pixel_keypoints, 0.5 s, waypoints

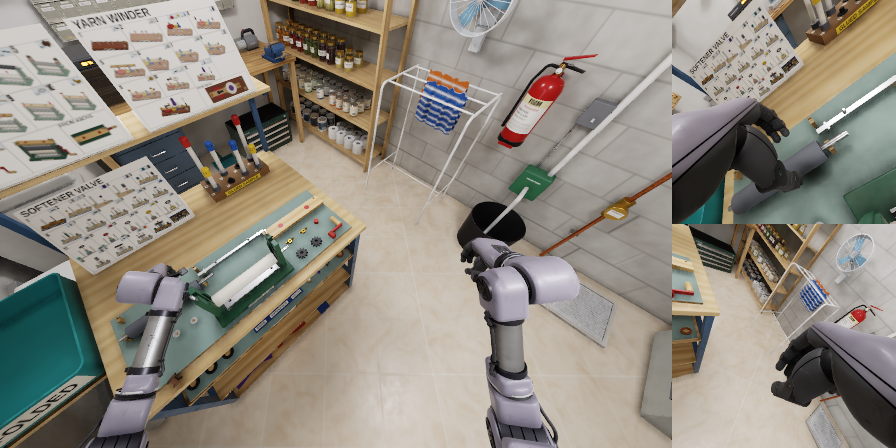R 357 110 606, 2 53 85, 14 -84 52, 16, tips 15 31 124, 22 63 125, 5 62 125, -11 40 66, -27 38 59. L -527 199 740, 0 60 80, 69 58 -43, 54, tips 15 -12 125, 24 -81 126, 5 -81 125, -11 -40 66, -27 -38 59. Base. Head 0 55. Camera 852, 0 -57 -82

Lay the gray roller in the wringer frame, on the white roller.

R655529500631569500629550500t500500500i500500500m500501501r500500500l500500500 L287602477320634480311606484t500500500i500500500m500500500r500500500l500500500 B500500500
